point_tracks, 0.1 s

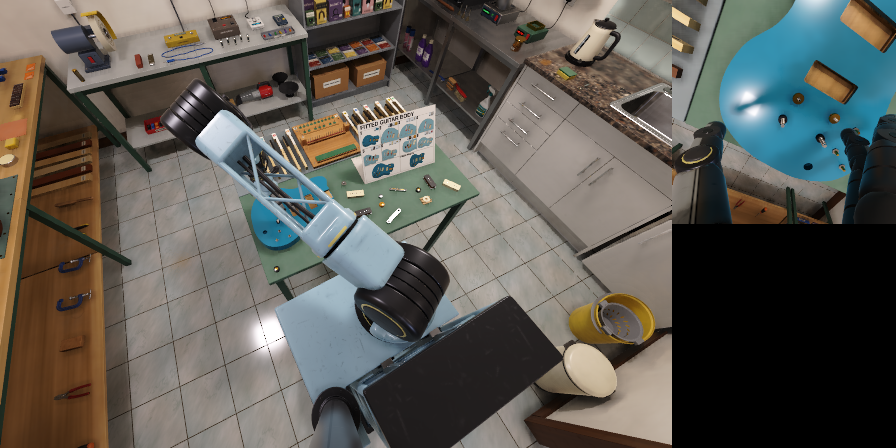R -304 -101 1222, 2 50 86, 79 52 -32, 152, tips 0 -92 176, 30 122 160, 0 90 178, -30 124 157. Camera 1118, 0 -49 -87
0: (262.1, 184.7, 1.118)
1: (255.7, 192.1, 1.249)
2: (282.5, 210.5, 1.194)
3: (0.000, -0.092, 0.176)
4: (0.030, 0.122, 0.160)
5: (0.000, 0.090, 0.178)
6: (-0.030, 0.124, 0.157)

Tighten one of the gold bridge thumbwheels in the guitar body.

0: (262.1, 184.0, 1.114)
1: (253.6, 195.3, 1.235)
2: (284.9, 205.7, 1.201)
3: (0.000, -0.083, 0.176)
4: (0.030, 0.124, 0.157)
5: (0.000, 0.081, 0.178)
6: (-0.030, 0.124, 0.158)
